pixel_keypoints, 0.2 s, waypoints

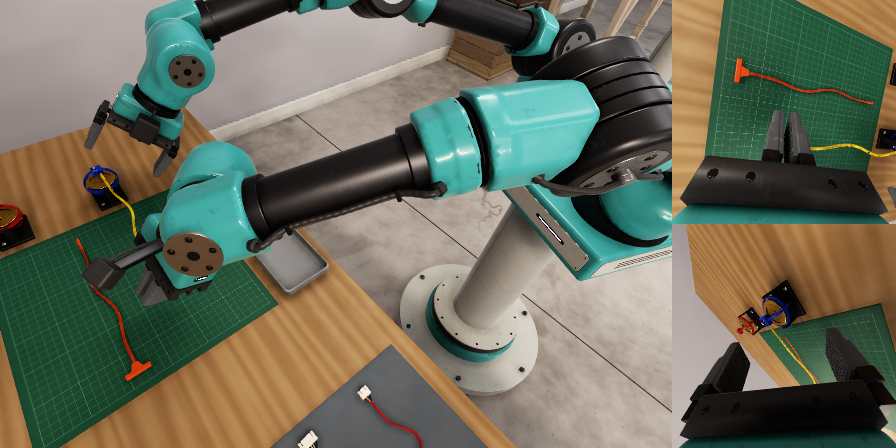R -349 -119 616, -64 67 38, 72 35 60, 94. L -239 87 489, -58 67 46, -61 -73 30, 6. Camera 1351, 6 -66 -75

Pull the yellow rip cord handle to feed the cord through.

R325307500 L354504504316585502323603505
